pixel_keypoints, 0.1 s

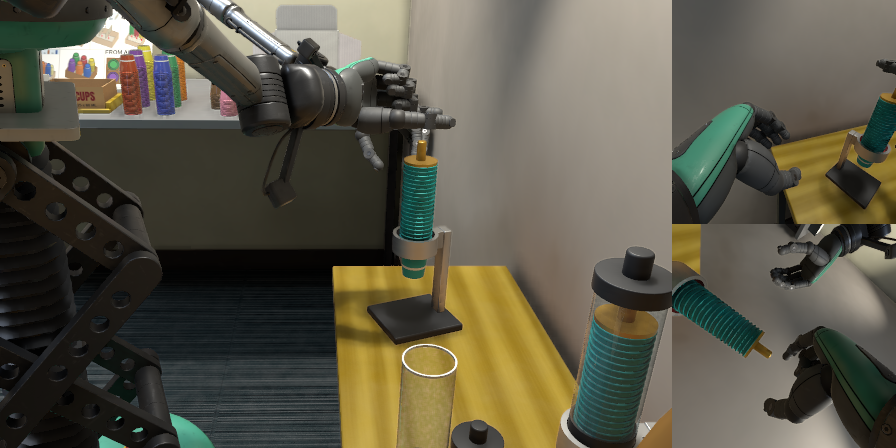R 116 -124 734, 99 9 5, -2 -30 95, 39, tips 15 10 124, 15 84 126, 6 44 72, -10 41 63, -22 40 57. L 91 -100 954, 21 92 -33, -96 25 9, 41, tips 15 -19 124, 21 -75 125, 4 -75 125, -12 -76 122, -27 -78 109. Camera 456, 1 -92 -39

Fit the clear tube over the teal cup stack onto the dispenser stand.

R520295489625338481617334490t500499500i500501500m500500502r500500501l500500502 L541298500541407500577393500t500501500i500500500m500499500r500500500l500500500
